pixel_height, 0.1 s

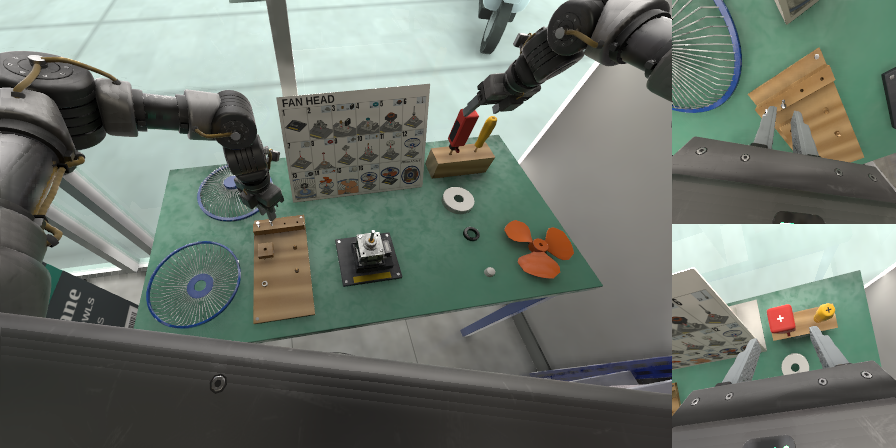R 374 439 620, -7 88 46, 99 0 15, 70. L -182 605 414, 0 100 0, 81 0 -59, 22. Camera 699, 0 85 53, 100 0 0

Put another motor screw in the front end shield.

R481108260500500500500 L267214086500500500500
